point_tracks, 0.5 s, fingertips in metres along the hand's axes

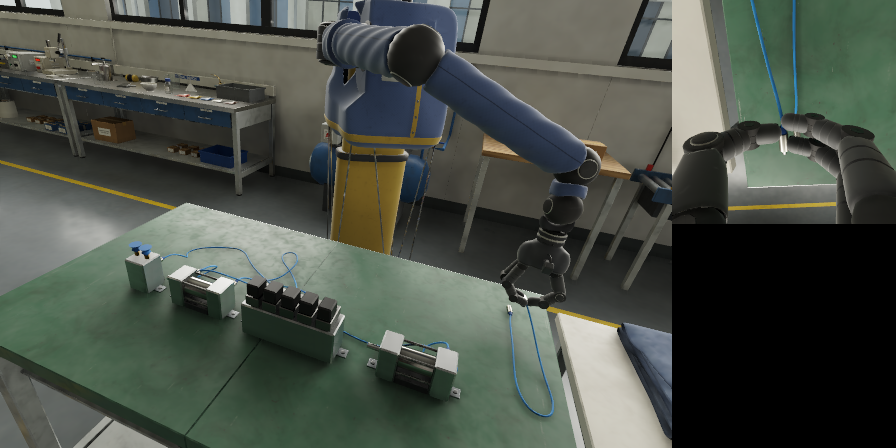R 485 202 929, -12 91 41, -89 -28 36, 3, tips 0 -15 158, 15 6 160, -15 14 160. Base. Camera 1473, 8 -89 -46
0: (540.0, 261.3, 0.880)
1: (528.5, 303.1, 0.925)
2: (519.1, 300.0, 0.933)
3 thumb: (0.000, -0.015, 0.158)
4 index: (0.015, 0.006, 0.160)
5 middle: (-0.015, 0.014, 0.160)
base: (0.000, 0.000, 0.000)

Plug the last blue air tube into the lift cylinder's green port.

0: (496.4, 247.7, 0.898)
1: (505.7, 295.0, 0.901)
2: (498.5, 293.6, 0.918)
3 thumb: (0.000, -0.008, 0.154)
4 index: (0.015, 0.000, 0.157)
5 middle: (-0.015, 0.008, 0.157)
base: (0.000, 0.000, 0.001)
